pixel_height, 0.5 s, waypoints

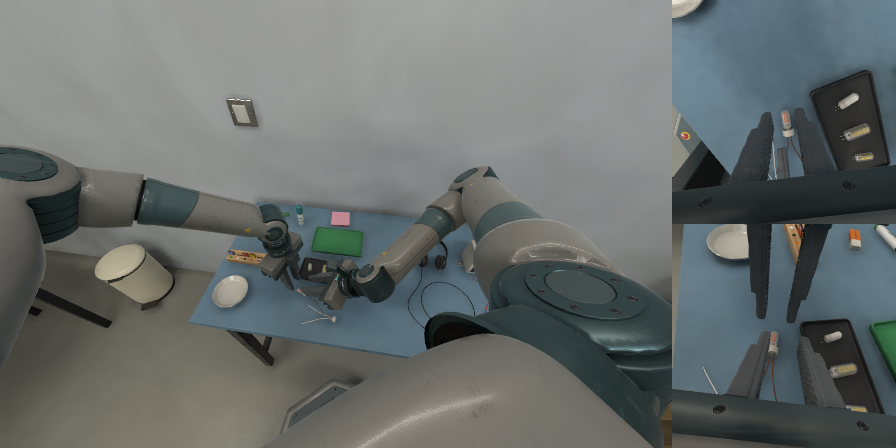R -82 642 326, -66 68 32, 44 0 90, 34. L -134 640 336, 7 100 -4, 44 1 90, 27. Camera 696, 0 74 67, 100 0 0

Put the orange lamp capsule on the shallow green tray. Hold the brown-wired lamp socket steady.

R306289044501498503500 L294284041500497500500
